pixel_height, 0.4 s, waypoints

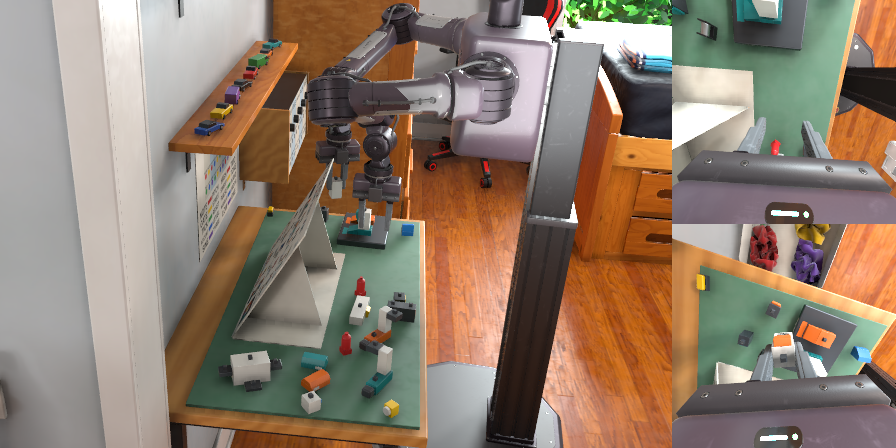R 35 818 1881, -1 100 0, 96 1 28, 27. L 129 816 1647, 0 100 0, 99 0 -15, 51. Base. Camera 954, 2 45 89, 100 -4 0

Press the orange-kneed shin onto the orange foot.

R355183141501428500495 L373222139500500500500 B500500500
